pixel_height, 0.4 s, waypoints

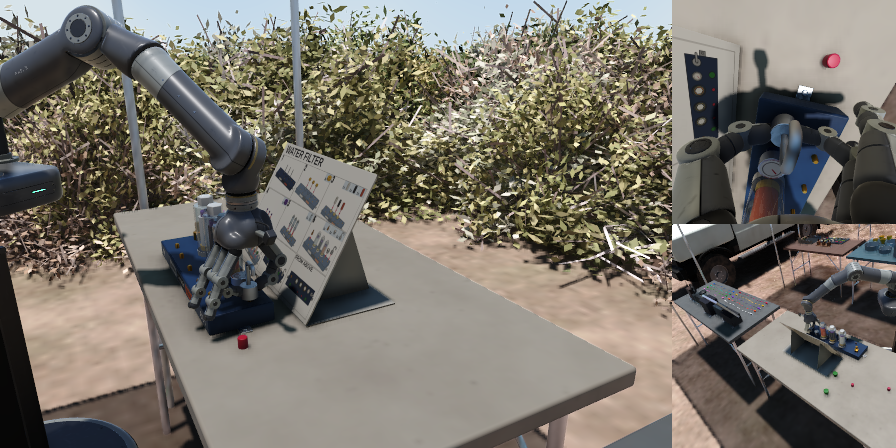R -182 454 971, 0 100 0, -80 0 -60, 27, tips 0 -26 157, 30 99 175, 0 25 159, -30 103 173. Base. Camera 518, -1 31 95, 100 2 0

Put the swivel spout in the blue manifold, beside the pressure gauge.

R248294054500500500485t500513494i500500500m500478489r500500500 B500500500
